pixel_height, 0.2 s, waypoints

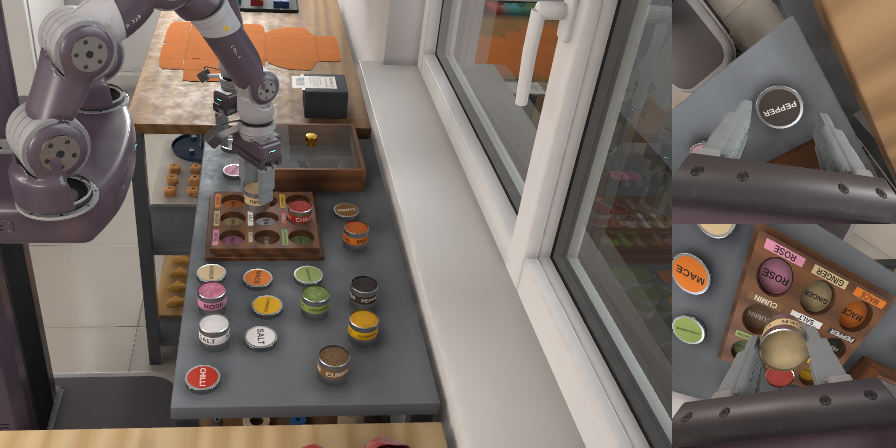R -107 783 1291, 0 100 -1, -65 1 76, 48. L -190 858 1667, 0 100 0, 64 0 77, 70. Base. Camera 893, 3 55 83, 100 -6 0

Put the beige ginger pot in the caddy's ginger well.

R237185106501486501490 L234134035500500500500 B500500500
